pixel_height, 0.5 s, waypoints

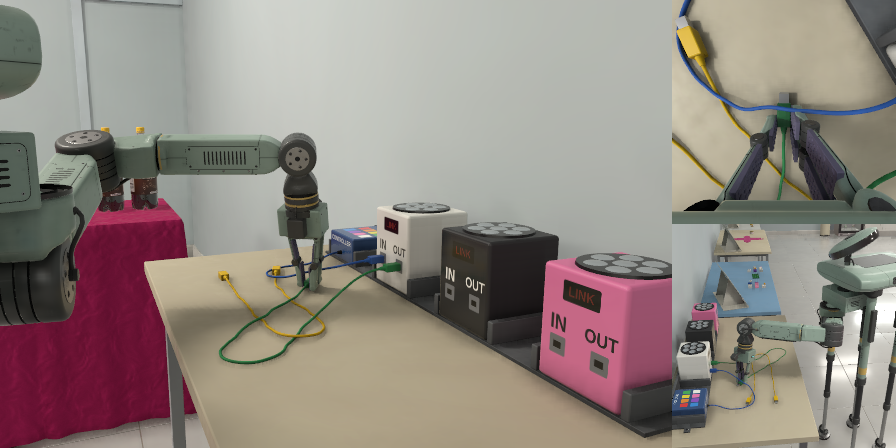R -56 315 1117, 5 98 17, 96 0 -28, 16. Base. Camera 340, 0 18 98, 100 0 0

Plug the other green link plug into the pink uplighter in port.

R305250091500517500484 B500500500
